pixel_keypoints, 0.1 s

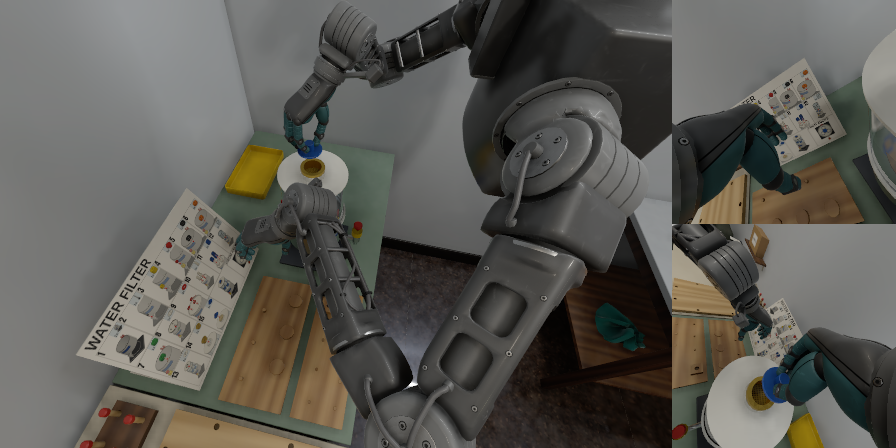R -57 -175 658, -2 56 83, -83 45 -33, 12, tips 15 32 124, 21 60 125, 4 59 125, -13 55 122. L -154 56 689, -3 56 83, 99 10 -3, 60, tips 15 -9 125, 21 -84 125, 4 -84 125, -12 -85 122. Base. Camera 1638, 3 -57 -82

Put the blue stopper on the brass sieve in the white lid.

R472322535478390527471395533t500509498i499494498m500495498r500500500 L423490500448538500416532500t500501500i500500500m500499500r500500500
